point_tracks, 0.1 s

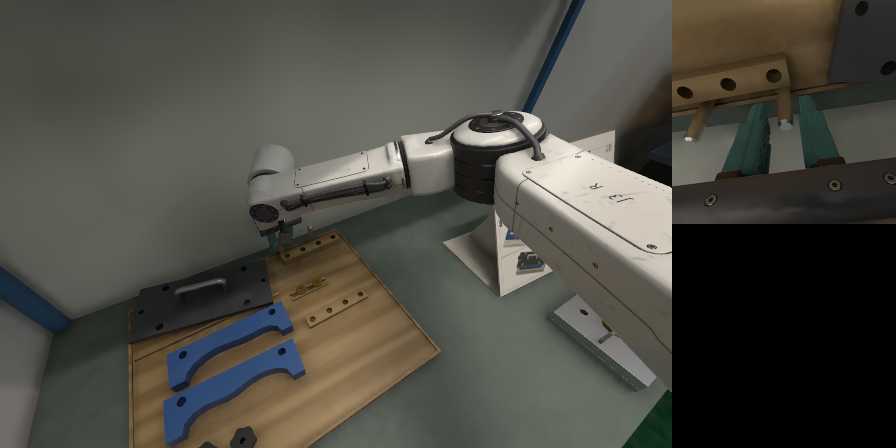R -138 41 658, -10 60 79, -87 34 -37, 29. Base. Head -35 42. Camera 539, 0 -74 -67
0: (275.5, 208.1, 0.564)
1: (288.3, 236.2, 0.667)
2: (269.6, 243.3, 0.649)
base: (0.000, 0.000, 0.000)
head: (-0.609, 0.735)

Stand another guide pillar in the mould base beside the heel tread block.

0: (275.5, 208.1, 0.563)
1: (282.8, 238.2, 0.662)
2: (275.2, 241.1, 0.655)
head: (-0.607, 0.735)
